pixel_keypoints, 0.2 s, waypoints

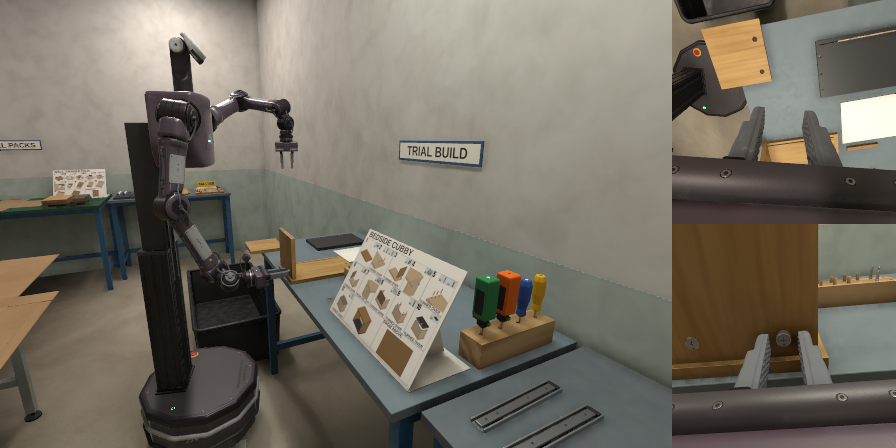R -206 192 1362, 91 -11 39, 41 22 -89, 26. L -247 -293 1734, 0 97 24, 99 -4 16, 36. Base. Camera 556, 0 -97 -24

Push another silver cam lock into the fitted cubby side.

R417578500447569492448571509 L450376500456412500445413500 B500499500
